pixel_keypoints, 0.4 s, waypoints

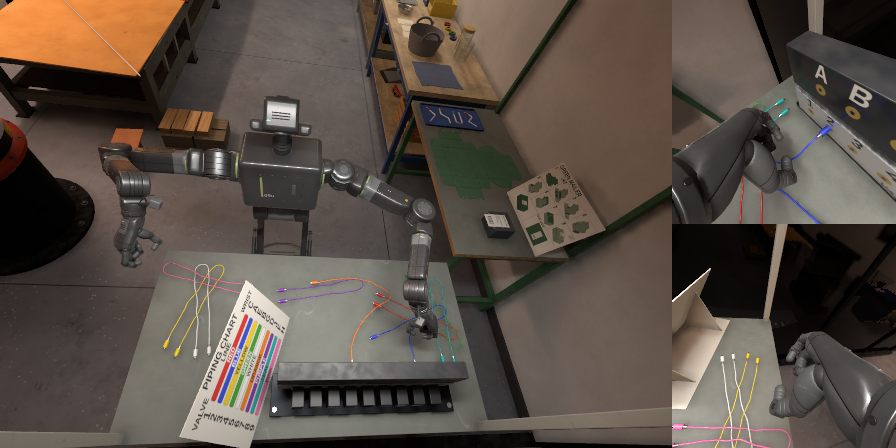R -557 100 917, 17 68 71, -47 69 -55, 25, tips 16 19 106, 16 74 108, 6 44 74, -10 40 66, -21 39 60. L 294 406 1115, -32 75 58, -94 -33 -9, 14, tips 17 -27 106, 17 -68 108, 6 -43 74, -10 -40 66, -22 -39 59. Base. Camera 2057, 15 -56 -81

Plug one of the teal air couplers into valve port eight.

R285509500319539503304559498t501500500i500500500m500500500r500500500l500500499 L595636498573662497585668498t500500500i500500500m500500500r500500500l500500499 B500515500
